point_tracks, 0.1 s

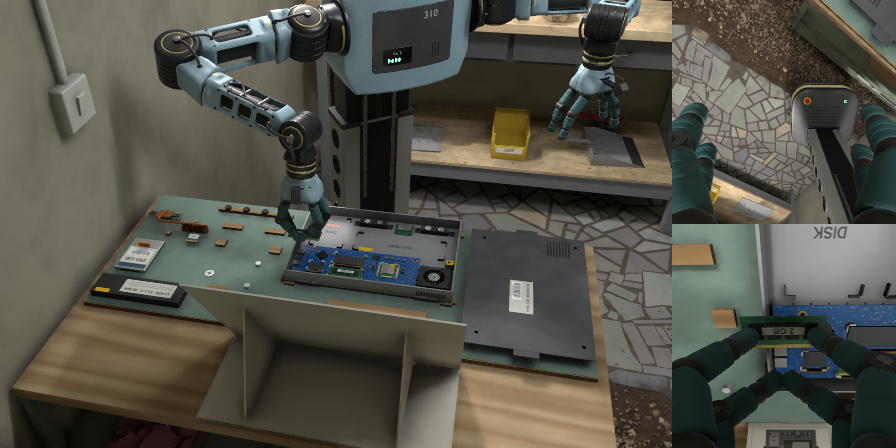R -69 17 1379, -1 87 50, 97 12 -19, 36, tips 18 -27 131, 19 26 131, -19 6 126, -19 -8 126. L 529 -214 1424, 3 80 60, -93 25 -27, 112, tips 19 66 131, 19 -66 131, -19 -66 131, -19 66 131. Base. Camera 925, -3 -80 -60
0: (300.6, 178.7, 1.320)
1: (288.5, 229.4, 1.384)
2: (314.8, 232.7, 1.374)
3: (0.018, -0.027, 0.131)
4: (0.019, 0.026, 0.131)
5: (-0.019, 0.006, 0.126)
6: (-0.019, -0.008, 0.126)
10: (594.3, 70.0, 1.352)
11: (557.0, 129.0, 1.406)
12: (608.3, 116.4, 1.442)
13: (0.019, 0.066, 0.131)
14: (0.019, -0.066, 0.131)
15: (-0.019, -0.066, 0.131)
16: (-0.019, 0.066, 0.131)
base: (0.000, 0.000, 0.000)

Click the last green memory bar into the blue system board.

0: (329.5, 189.9, 1.299)
1: (319.6, 241.6, 1.362)
2: (339.6, 244.0, 1.354)
3: (0.018, -0.012, 0.127)
4: (0.019, 0.005, 0.124)
5: (-0.019, 0.003, 0.125)
6: (-0.019, -0.005, 0.125)
10: (594.4, 70.0, 1.352)
11: (557.1, 129.0, 1.406)
12: (608.3, 116.4, 1.442)
